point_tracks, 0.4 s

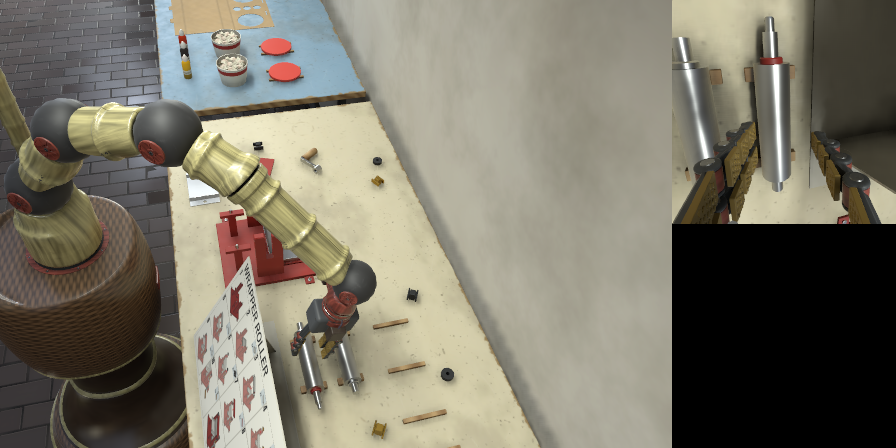R -55 272 1228, -32 59 74, -92 -1 -39, 56. Base. Camera 1176, 4 -67 -74
0: (326.8, 320.9, 1.140)
1: (325.8, 344.9, 1.243)
2: (293.6, 347.5, 1.214)
base: (0.000, 0.000, 0.000)

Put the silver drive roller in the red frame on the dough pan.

0: (326.1, 331.8, 1.171)
1: (325.3, 354.4, 1.275)
2: (293.9, 357.1, 1.245)
